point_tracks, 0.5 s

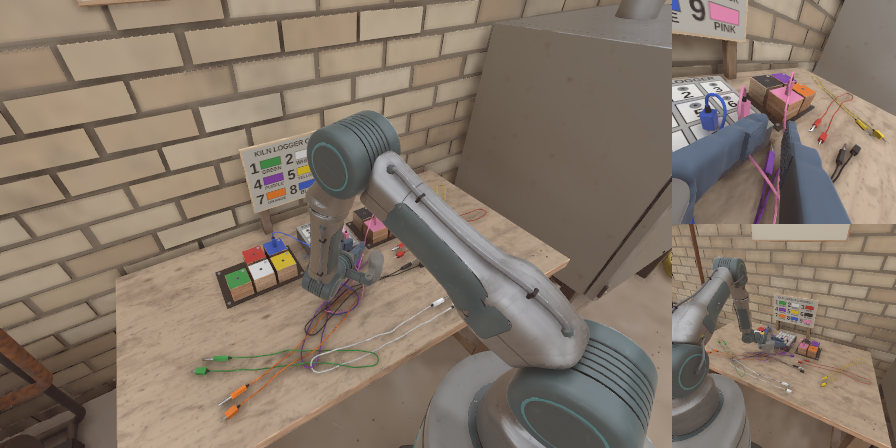R 71 69 967, 42 -27 87, 90 26 -35, 22. Base. Camera 760, -3 -77 -64
0: (342.7, 260.3, 0.863)
1: (352.1, 243.8, 0.974)
2: (364.7, 247.7, 0.959)
base: (0.000, 0.000, 0.000)

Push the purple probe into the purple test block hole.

0: (345.8, 267.6, 0.875)
1: (353.4, 251.5, 0.989)
2: (366.1, 253.6, 0.974)
